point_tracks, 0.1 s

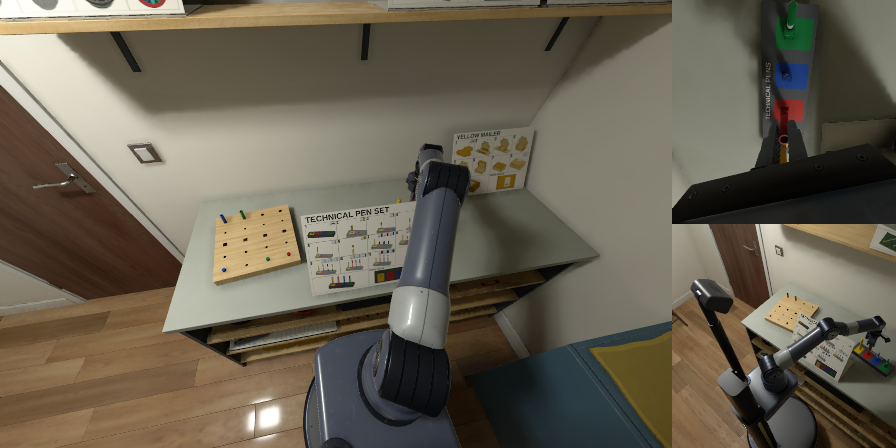R 329 -92 944, 1 66 75, 39 69 -61, 13. Base. Head -9 49. Camera 1598, 0 -65 -76
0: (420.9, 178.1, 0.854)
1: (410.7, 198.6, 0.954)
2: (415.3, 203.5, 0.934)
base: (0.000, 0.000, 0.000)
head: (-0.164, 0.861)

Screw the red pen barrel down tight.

0: (420.6, 178.2, 0.854)
1: (412.2, 199.5, 0.952)
2: (413.1, 202.7, 0.939)
